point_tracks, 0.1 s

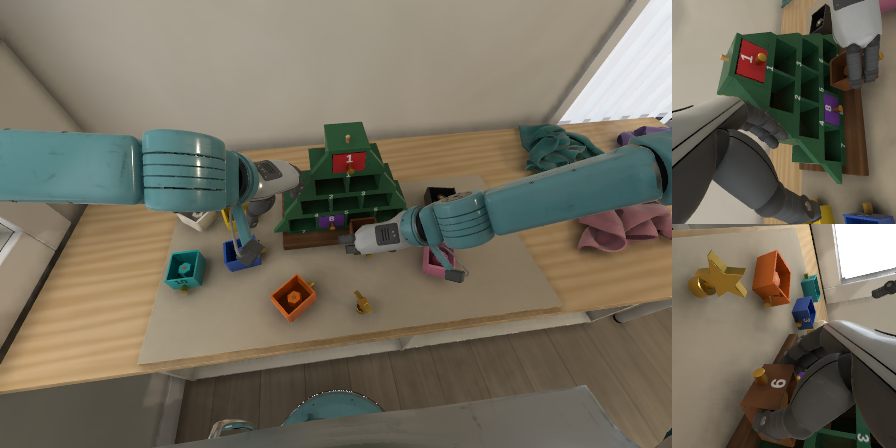R 66 40 559, -6 10 99, -99 11 -7, 53, tips 15 12 124, 21 80 125, 4 81 126. L -109 -32 464, -26 35 90, -65 62 -43, 76, tips 15 -1 124, 21 -92 126, 4 -92 125. Base. Camera 1313, 0 -59 -81
0: (379.4, 239.4, 0.440)
1: (383.3, 239.9, 0.561)
2: (349.1, 243.8, 0.556)
3: (0.015, 0.012, 0.124)
4: (0.021, 0.080, 0.125)
5: (0.004, 0.081, 0.126)
10: (277.0, 167.9, 0.356)
11: (250.7, 221.9, 0.443)
12: (292.3, 189.3, 0.485)
13: (0.015, -0.001, 0.124)
14: (0.021, -0.092, 0.126)
15: (0.004, -0.092, 0.125)
base: (0.000, 0.000, 0.000)

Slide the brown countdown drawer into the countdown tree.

0: (379.1, 239.7, 0.440)
1: (379.8, 240.5, 0.561)
2: (352.5, 243.6, 0.557)
3: (0.016, 0.026, 0.123)
4: (0.021, 0.072, 0.125)
5: (0.004, 0.076, 0.125)
10: (268.0, 177.5, 0.395)
11: (247.5, 236.5, 0.468)
12: (272.6, 197.6, 0.521)
13: (0.015, -0.002, 0.124)
14: (0.021, -0.092, 0.125)
15: (0.004, -0.092, 0.126)
